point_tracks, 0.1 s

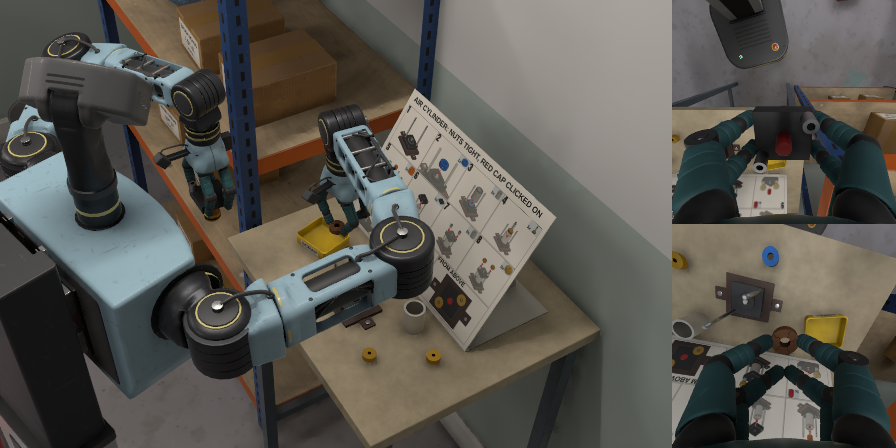R 16 -8 1608, 2 69 72, -68 -52 52, 22, tips 19 -18 131, 19 20 131, -19 7 127, -19 -7 127. L -228 -53 1582, -1 72 69, -50 -60 62, 52, tips 19 33 131, 19 -35 131, -19 -35 131, -19 34 131. Base. Camera 1255, 1 -72 -69
0: (342.5, 170.6, 1.522)
1: (351.6, 224.5, 1.597)
2: (335.9, 212.7, 1.619)
3: (0.019, -0.018, 0.131)
4: (0.019, 0.020, 0.131)
5: (-0.019, 0.007, 0.127)
6: (-0.019, -0.007, 0.127)
10: (203.1, 141.6, 1.499)
11: (201.3, 182.4, 1.605)
12: (217.6, 205.5, 1.560)
13: (0.019, 0.033, 0.131)
14: (0.019, -0.035, 0.131)
15: (-0.019, -0.035, 0.131)
16: (-0.019, 0.034, 0.131)
base: (0.000, 0.000, 0.000)

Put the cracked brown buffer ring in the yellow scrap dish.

0: (328.7, 171.1, 1.583)
1: (336.0, 219.6, 1.665)
2: (325.9, 212.5, 1.678)
3: (0.019, -0.010, 0.128)
4: (0.019, 0.008, 0.127)
5: (-0.019, 0.006, 0.127)
6: (-0.019, -0.006, 0.127)
10: (202.9, 141.3, 1.499)
11: (202.8, 184.4, 1.599)
12: (215.7, 202.7, 1.564)
13: (0.019, 0.018, 0.128)
14: (0.019, -0.010, 0.125)
15: (-0.019, -0.009, 0.125)
16: (-0.019, 0.010, 0.125)
